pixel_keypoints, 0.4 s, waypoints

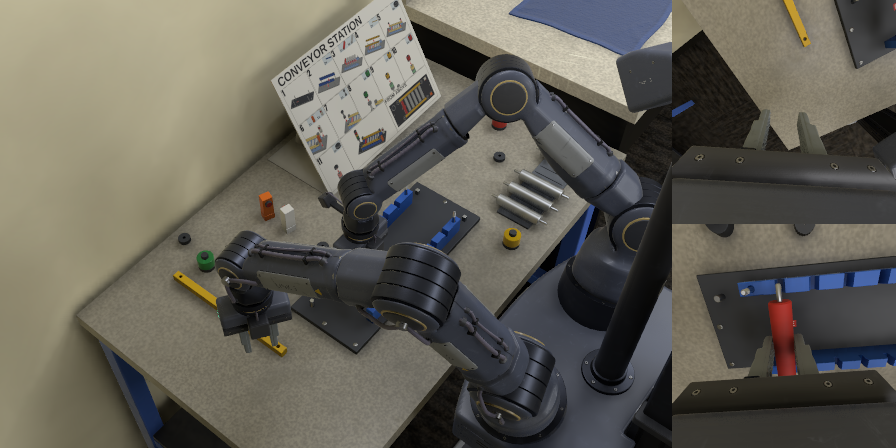R 49 90 1692, 3 63 77, 63 -61 48, 24. L -127 196 1440, 3 64 77, 96 -23 15, 34. Base. Camera 1447, -3 -63 -77

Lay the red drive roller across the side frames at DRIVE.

R523523515521583517526573511 L416612500439667500408679500 B500500499
